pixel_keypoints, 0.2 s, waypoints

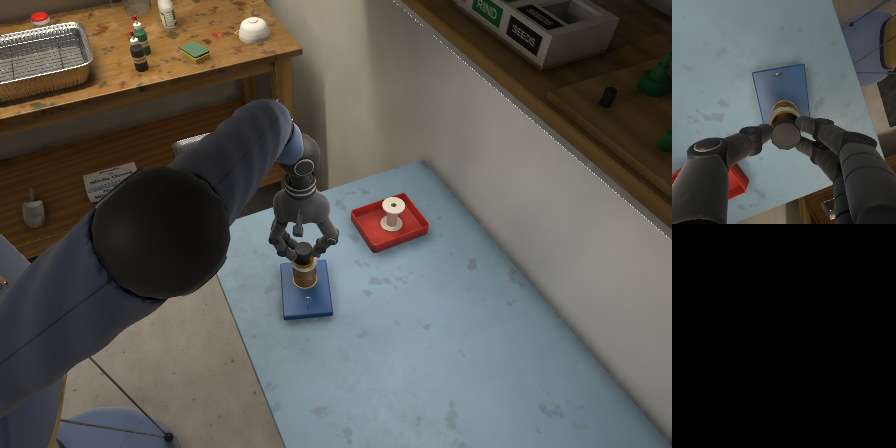R -68 53 1141, -1 67 75, -99 -8 6, 28, tips 0 -26 176, 15 24 178, -15 25 177. Base. Camera 1017, 1 -67 -74

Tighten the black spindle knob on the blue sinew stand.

R465479500473541497461531504t500524489i500481493m500480493 B500500500
